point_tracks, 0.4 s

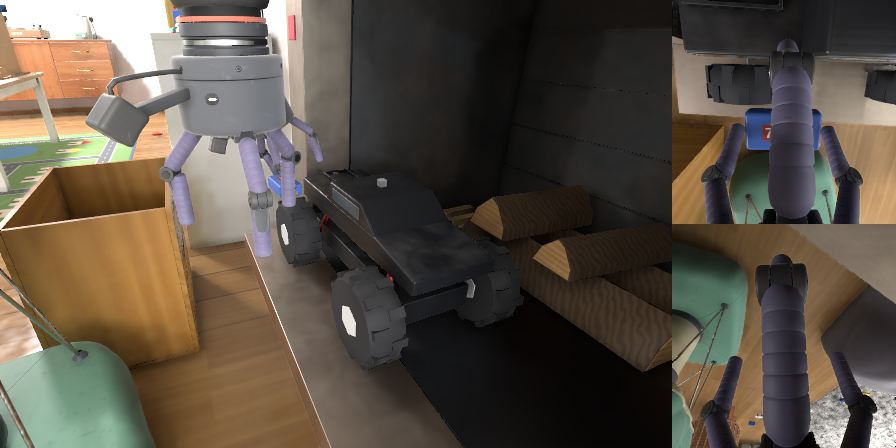R -82 2 355, 1 90 43, 100 3 -9, 102. L -70 -91 678, 39 76 52, 77 4 -63, 88. Camera 426, 0 -90 -44
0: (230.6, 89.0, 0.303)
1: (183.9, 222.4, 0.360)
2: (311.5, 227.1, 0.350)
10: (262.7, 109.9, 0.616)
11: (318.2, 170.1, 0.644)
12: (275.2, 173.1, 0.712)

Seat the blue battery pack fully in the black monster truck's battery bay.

0: (230.5, 88.8, 0.303)
1: (183.8, 222.3, 0.360)
2: (311.4, 226.9, 0.350)
10: (268.7, 106.8, 0.629)
11: (319.6, 166.0, 0.661)
12: (283.6, 169.6, 0.719)
